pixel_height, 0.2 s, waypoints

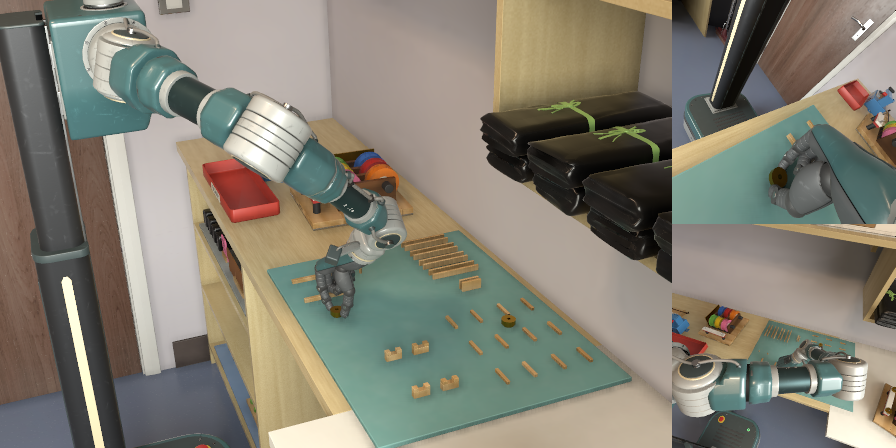R -35 807 1356, 0 100 0, -72 0 70, 11, tips 15 27 125, 15 64 126, 6 43 74, -10 41 66, -21 39 60. Base. Camera 833, -2 43 90, 100 4 0

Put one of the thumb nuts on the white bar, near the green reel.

R335306026500500500489t500508498i501491497m500500497r500500497l500500497 B500500500
